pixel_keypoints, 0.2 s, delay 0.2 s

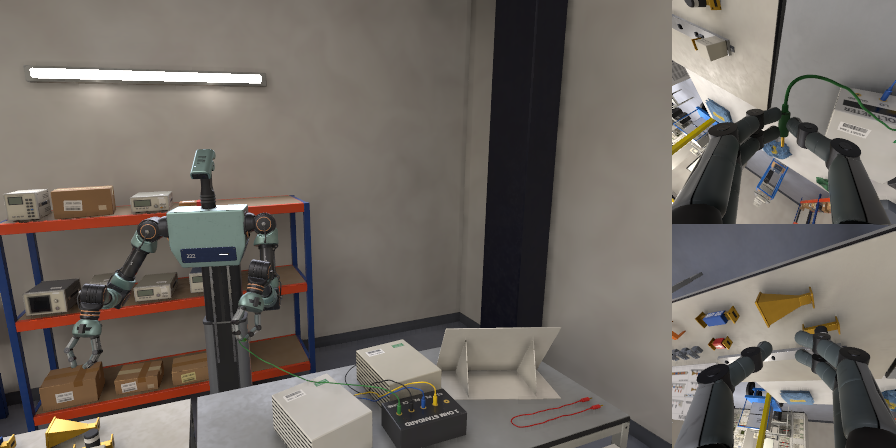R -869 475 1364, -6 98 -21, 99 8 9, 25, tips 0 -22 146, 12 20 147, -12 20 147. L -312 380 1350, -17 92 -36, 80 34 49, 5, tips 0 11 145, 12 -11 146, -12 -11 146. Base. Camera 939, -2 -98 -19

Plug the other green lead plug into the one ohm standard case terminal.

R253652500237705500254706501t500500500i500500500m500500500 L417618500411670501407669505t500477487i500519491m500520490 B500500500
